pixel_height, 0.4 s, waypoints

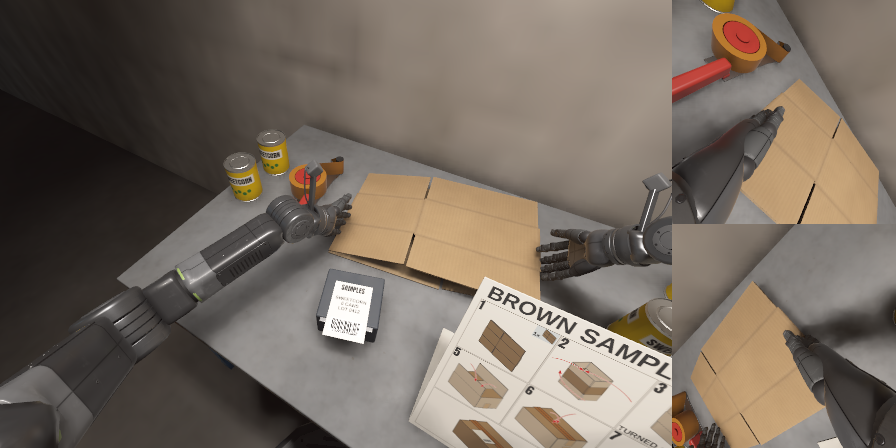R 387 490 380, -81 39 44, 53 82 23, 31, tips 56 104 74, 27 141 100, 5 159 94, -17 150 91, -40 123 85. L 74 537 476, 94 34 3, 23 -58 -78, 30, tips 55 -104 74, 27 -144 97, 4 -153 102, -18 -149 92, -41 -127 80. Base. Head 5 47. Camera 624, 0 76 65, 100 0 0

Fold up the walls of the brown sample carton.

R522229164503495510484t499500499i501502497m498469528r500480520l500499501 L375224087494506487499t500500500r498524523l502525522 B500500500
